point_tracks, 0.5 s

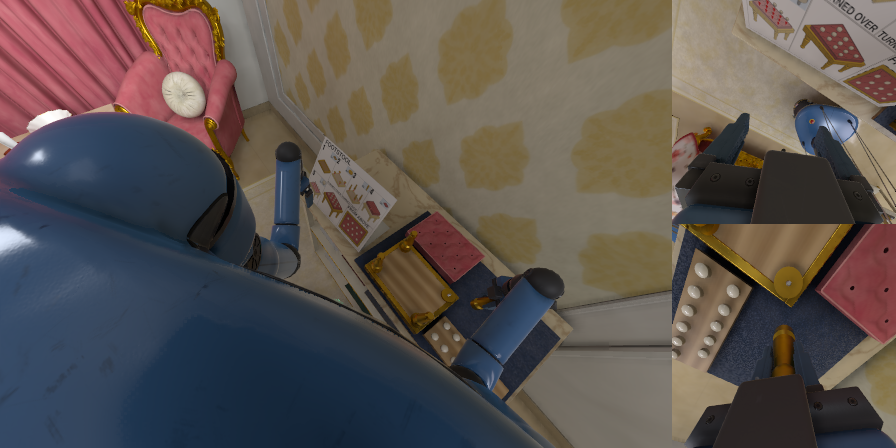R 499 252 735, 1 49 87, 17 -86 48, 28. L -144 -104 876, 0 48 88, 82 50 -27, 94. Base. Camera 916, 0 -48 -87
0: (512.0, 291.8, 0.630)
1: (488.2, 307.5, 0.723)
2: (485.9, 292.5, 0.746)
10: (293.3, 176.1, 0.771)
11: (309.9, 203.4, 0.861)
12: (287.1, 189.9, 0.892)
base: (0.000, 0.000, 0.000)

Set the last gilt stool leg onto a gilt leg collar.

0: (483.9, 278.7, 0.638)
1: (465.6, 290.7, 0.739)
2: (460.4, 285.9, 0.747)
10: (293.2, 176.1, 0.771)
11: (309.8, 203.4, 0.861)
12: (287.1, 189.9, 0.892)
